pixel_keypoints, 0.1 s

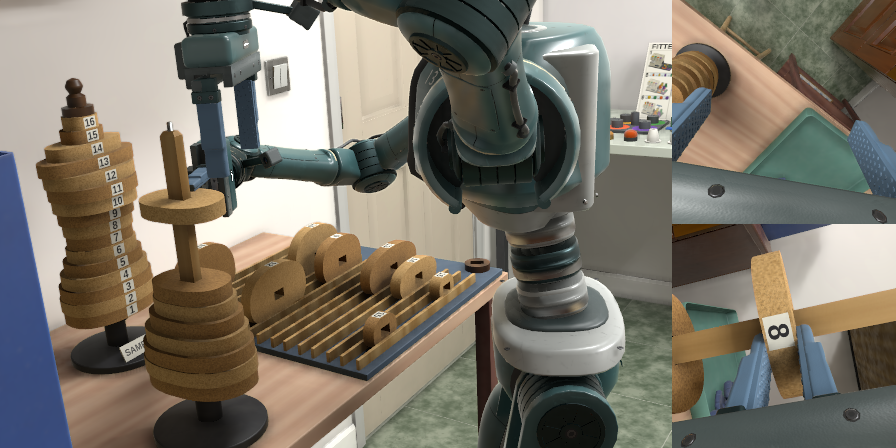R -201 -38 1170, -19 33 -93, -8 -94 -32, 21. L -105 -76 865, 8 95 31, -16 32 -94, 110. Base. Camera 654, -8 -95 -31

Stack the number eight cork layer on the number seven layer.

R387461509362510507360490513 L384213500 B500500500
